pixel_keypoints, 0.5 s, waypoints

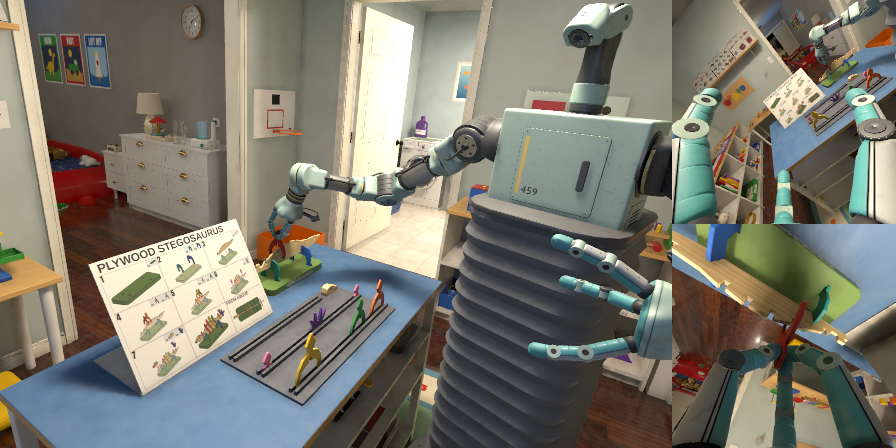R -195 35 1329, -42 76 49, -52 24 -82, 1, tips 0 -12 146, 5 5 145, -5 4 145. L 298 92 532, -76 -20 62, 64 -4 77, 142, tips 0 82 147, 71 -41 147, -71 -41 147. Base. Camera 652, 7 -94 -32

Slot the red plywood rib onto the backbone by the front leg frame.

R454473500445513506437517494t500522486i476485479m524485478 L833647500730586500705618499
